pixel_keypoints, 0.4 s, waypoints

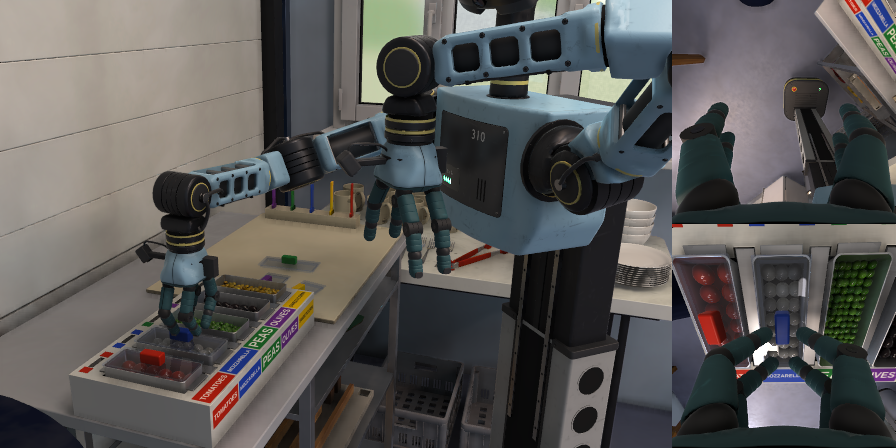R -238 163 1062, -1 95 32, 33 -30 90, 24, tips 18 -19 131, 19 21 131, -19 13 130, -19 -14 129. L 86 28 809, -1 95 32, -36 -30 88, 112, tips 19 66 131, 19 -66 131, -19 -66 131, -19 66 131. Base. Camera 619, 1 -95 -32

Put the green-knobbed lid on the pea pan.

R389487623386586618398572618t500499500i500500500m500507501r500494502 L571390502545506501593558501 B500500500
